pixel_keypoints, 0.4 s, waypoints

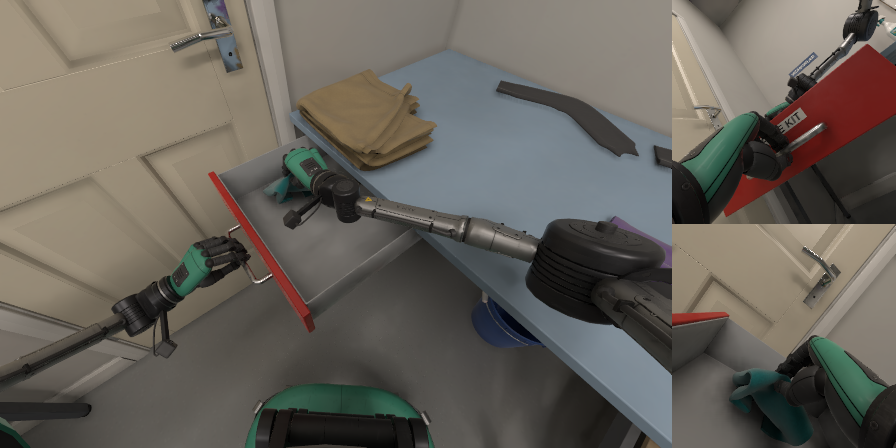R -112 -119 626, -37 3 93, -47 -87 -16, 2, tips 15 36 124, 22 52 126, 3 53 128, -12 48 122, -28 49 109. L -207 76 568, 70 -18 69, -38 73 57, 0, tips 15 -41 123, 21 -55 125, 5 -55 124, -14 -58 121, -28 -55 109. Base. Head 3 42. Camera 1205, -1 -58 -81

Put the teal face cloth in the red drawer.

R474432512465456510461448514t506542476i495471485m502481489r500500500l500500500 L347575501406554500407545500t504466481i498521490m500508495r501505498l501503499 E500499
